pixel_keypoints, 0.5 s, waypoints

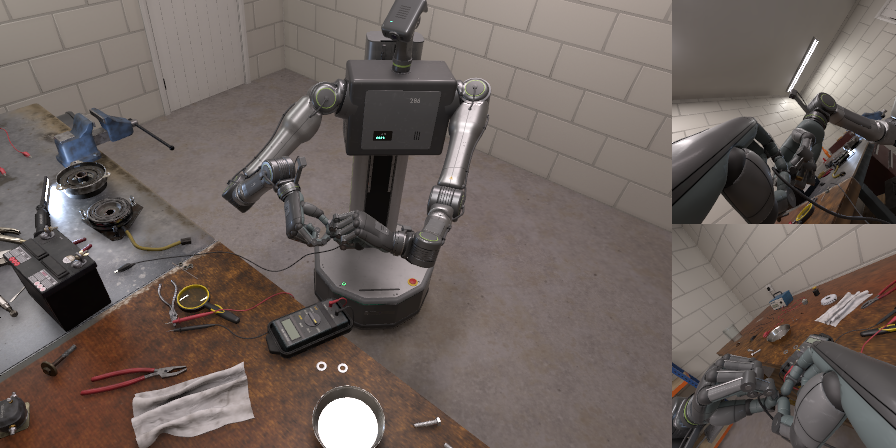R -12 39 1207, 83 54 12, -36 69 -62, 0, tips 21 43 128, 22 65 130, 8 53 77, -12 50 69, -26 49 62. L -14 35 1199, -89 31 33, 44 77 46, 0, tips 21 -44 128, 22 -63 130, 8 -52 76, -12 -49 68, -25 -49 62. Camera 1843, 4 -75 -66

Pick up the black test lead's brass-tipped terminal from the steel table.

R457484500497514503492526497t500491501i499512500m500499505r500497504l500499505 L535497500496524502491512498t501490495i502510495m500499499r500498498l500499499
